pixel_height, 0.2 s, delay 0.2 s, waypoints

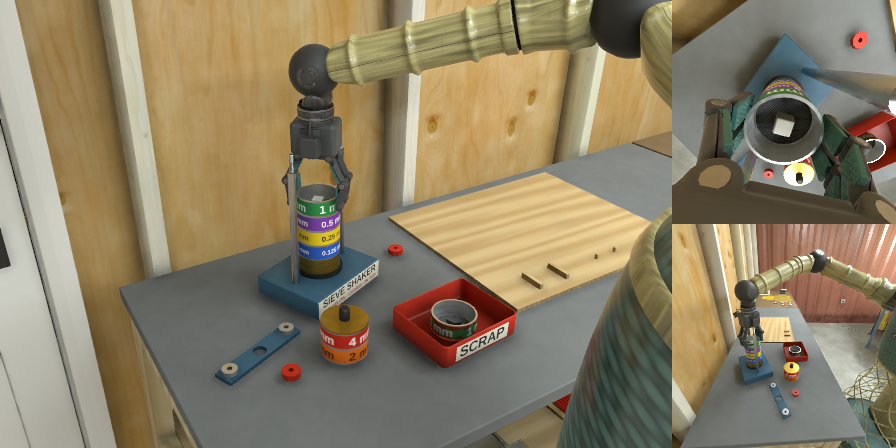R -35 524 1071, 1 100 0, 97 0 -26, 77. Camera 718, 0 48 88, 100 0 0

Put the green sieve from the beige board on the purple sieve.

R316195196500500500520
